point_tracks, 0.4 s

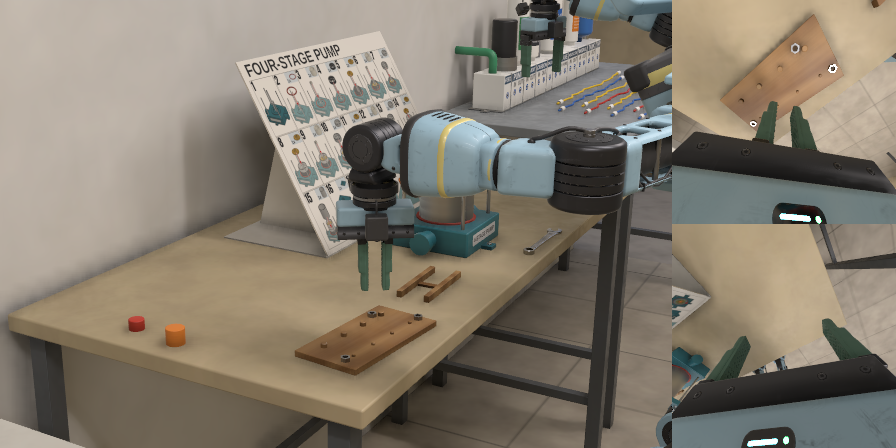R 481 -362 2398, 1 95 30, 76 -20 62, 101. L 58 85 1526, 2 95 30, 100 -3 4, 20. Base. Camera 638, 0 -95 -30
0: (543.1, 16.4, 2.362)
1: (523.6, 71.2, 2.360)
2: (556.7, 65.7, 2.435)
10: (373.6, 202.7, 1.490)
11: (387.4, 279.6, 1.526)
12: (360.7, 280.5, 1.525)
base: (0.000, 0.000, 0.000)

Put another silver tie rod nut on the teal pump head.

0: (543.0, 16.4, 2.362)
1: (523.5, 71.2, 2.360)
2: (556.7, 65.7, 2.435)
10: (346.7, 243.3, 1.420)
11: (361.1, 323.7, 1.455)
12: (333.0, 323.4, 1.456)
